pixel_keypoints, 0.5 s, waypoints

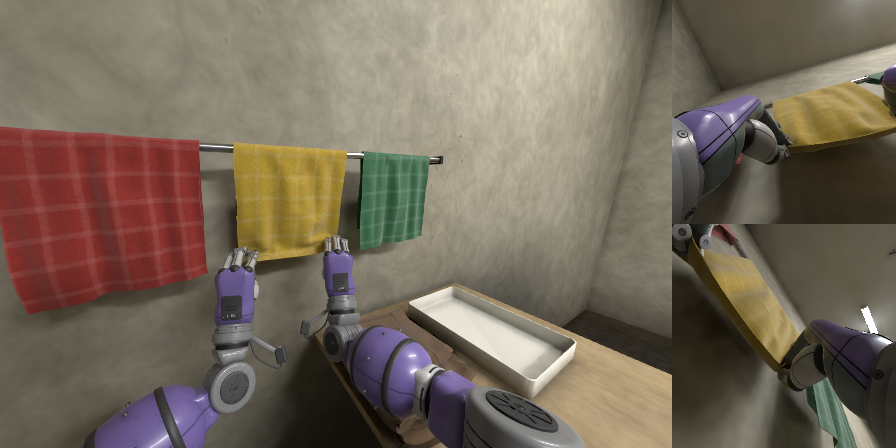R -18 51 571, -13 -52 84, 4 -85 -52, 0, tips 14 45 122, 18 55 125, 3 52 124, -13 49 122. L -178 67 476, -12 -52 84, -4 85 52, 0, tips 11 -43 124, 21 -47 125, 3 -51 126, -12 -47 122. Base. Head 0 12. Camera 465, 0 -98 -20

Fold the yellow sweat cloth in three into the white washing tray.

R499575473493530480493520480t505521489i502482492m501494497r500500500 L400609471415547479414536480t508469484i497517492m502510494r500499500 B500500500
